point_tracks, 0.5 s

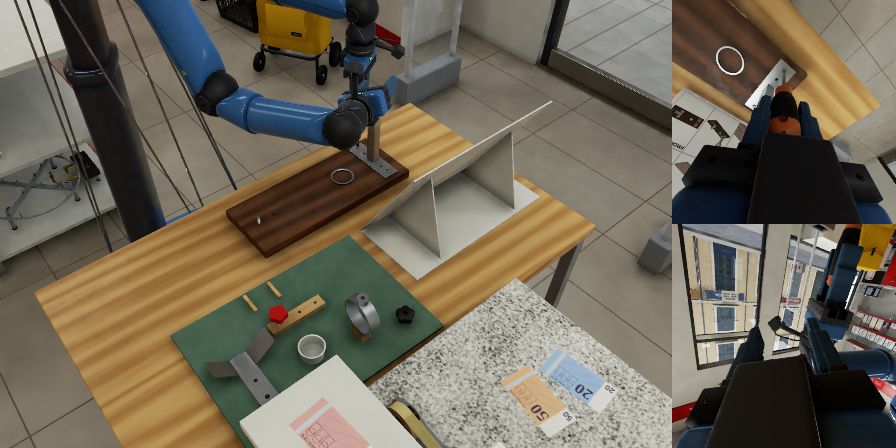R 93 -301 1360, 36 -54 76, -89 4 45, 56. L 56 -313 1518, 0 69 72, 37 -67 64, 33. Base. Camera 1073, -1 -69 -72
0: (359.6, 106.8, 1.268)
1: (394.0, 82.4, 1.343)
2: (362.0, 87.3, 1.377)
10: (359.6, 50.7, 1.432)
11: (361.9, 88.9, 1.535)
12: (354.4, 100.6, 1.501)
base: (0.000, 0.000, 0.000)

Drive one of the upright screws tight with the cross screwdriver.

0: (359.6, 106.8, 1.268)
1: (394.0, 82.4, 1.342)
2: (362.1, 87.3, 1.377)
10: (359.0, 48.6, 1.428)
11: (356.8, 90.6, 1.521)
12: (359.3, 95.2, 1.508)
